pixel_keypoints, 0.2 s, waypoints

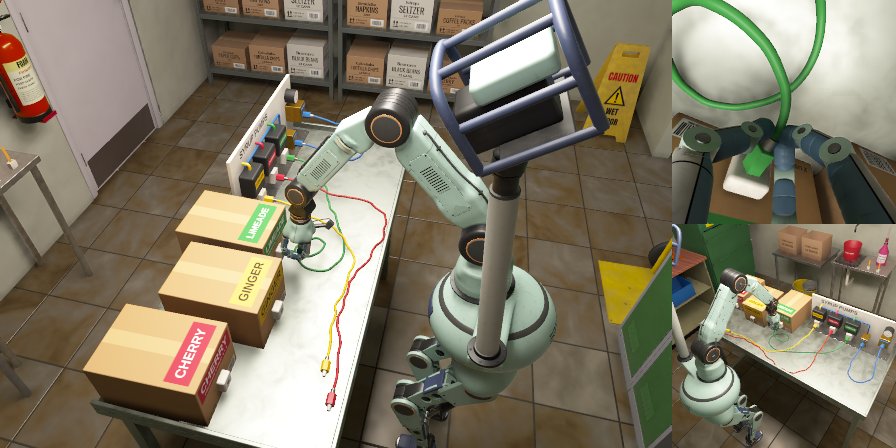R -115 95 1486, -10 74 66, -27 62 -74, 3, tips 0 -18 145, 2 1 146, -7 4 143. Base. Camera 1154, 0 -72 -69

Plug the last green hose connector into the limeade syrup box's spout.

R464502500464537507459555493t500527484i467481466m527484475 B500499500
